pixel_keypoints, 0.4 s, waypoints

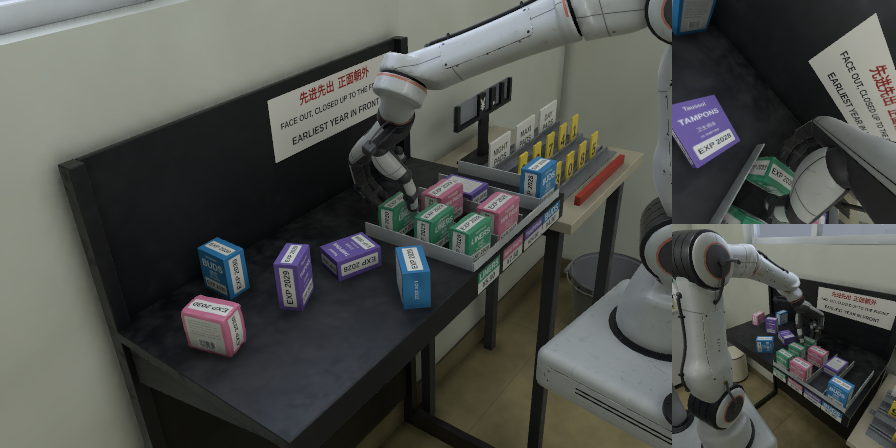R 117 -46 1275, 42 74 52, -66 -14 74, 61, tips 21 25 177, 34 107 178, 9 108 178, -14 57 93, -31 56 84. Base. Camera 651, -8 -87 -48

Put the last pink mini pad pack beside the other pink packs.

R522384533569452496542468504t500500500i500500500m500500500r500500500l500500500 B500500500
